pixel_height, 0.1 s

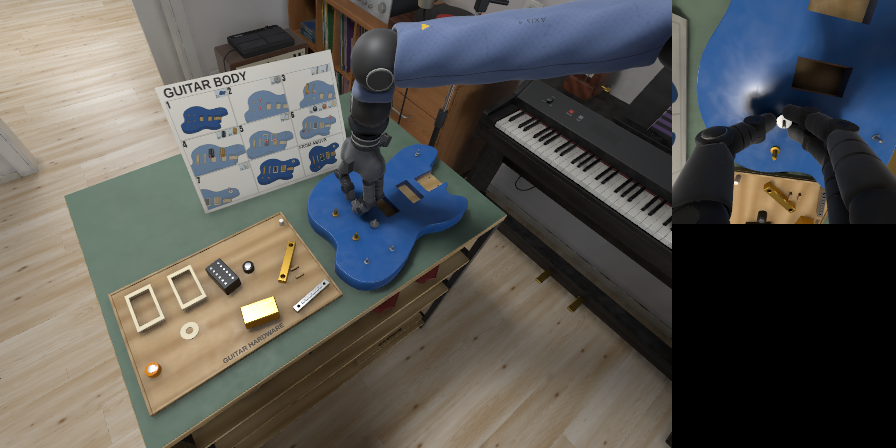R 84 633 541, 0 100 0, 67 0 -74, 10, tips 0 -21 176, 15 7 176, -15 16 179. Base. Camera 699, 4 81 59, 100 -5 0

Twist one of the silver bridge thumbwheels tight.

R356198066500500500514t500495500i500516501m500508499
